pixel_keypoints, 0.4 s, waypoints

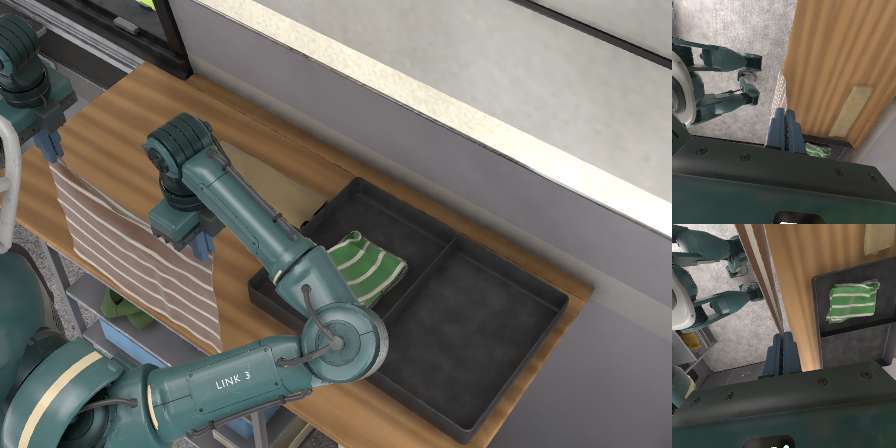R -179 34 1240, 2 60 80, 61 -64 47, 2. L -417 -106 1351, 2 60 80, 60 -64 47, 2. Base. Camera 1290, 0 -63 -78

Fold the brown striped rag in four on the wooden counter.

R355452501363542501372529500 L194304500222386500213396501 B538562499
